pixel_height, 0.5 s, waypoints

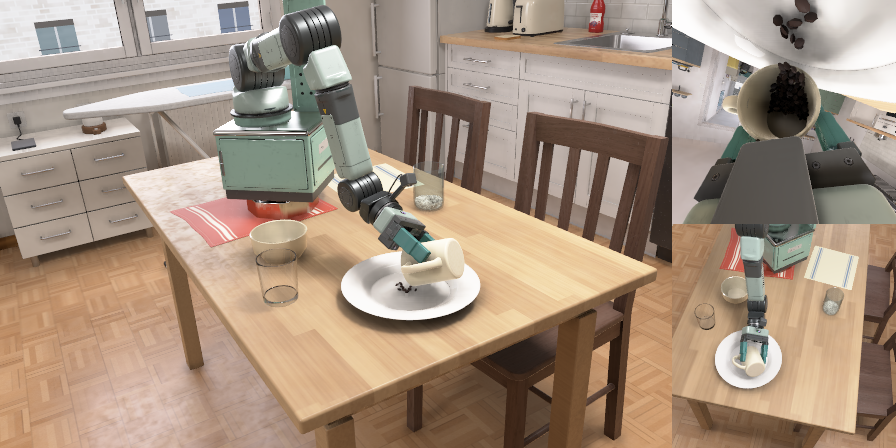R 146 520 1014, 57 36 -74, 58 47 67, 76. Camera 609, -3 40 92, 100 7 0

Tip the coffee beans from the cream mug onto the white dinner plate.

R428251097488507480487
